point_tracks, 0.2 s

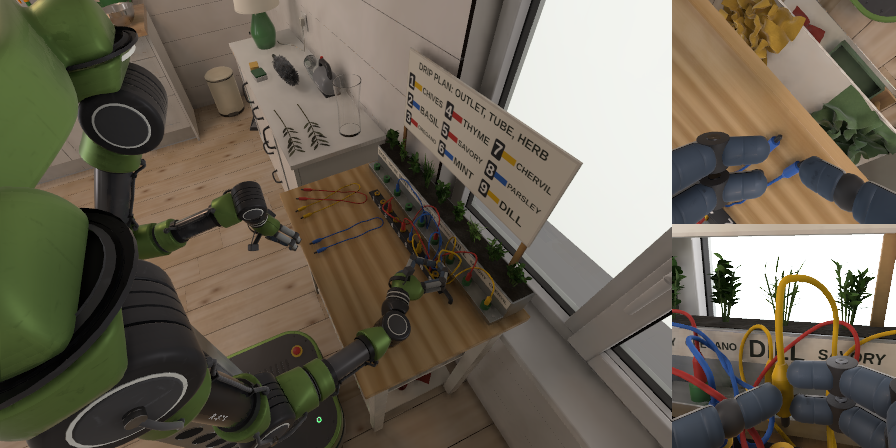R 282 108 878, 84 -48 26, 52 54 -66, 3, tips 0 -10 125, 12 10 131, -12 10 131. L -133 65 964, 57 55 62, -72 -4 70, 17, tips 0 18 130, 12 -17 130, -12 -17 130. Base. Camera 1608, -9 -64 -77
0: (404.2, 286.1, 0.847)
1: (435.7, 260.1, 0.886)
2: (441.8, 265.4, 0.870)
3: (0.000, -0.010, 0.125)
4: (0.012, 0.010, 0.131)
5: (-0.012, 0.010, 0.131)
10: (262.1, 222.6, 0.890)
11: (286.6, 244.0, 0.977)
12: (294.4, 245.1, 0.951)
13: (0.000, 0.018, 0.130)
14: (0.012, -0.017, 0.130)
15: (-0.012, -0.017, 0.130)
base: (0.000, 0.000, 0.000)

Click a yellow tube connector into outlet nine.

0: (402.7, 288.7, 0.852)
1: (434.3, 263.6, 0.891)
2: (439.5, 268.6, 0.879)
3: (0.000, 0.002, 0.117)
4: (0.012, -0.002, 0.122)
5: (-0.012, -0.003, 0.122)
10: (262.1, 222.6, 0.890)
11: (286.6, 244.1, 0.977)
12: (294.4, 245.2, 0.951)
13: (0.000, 0.018, 0.129)
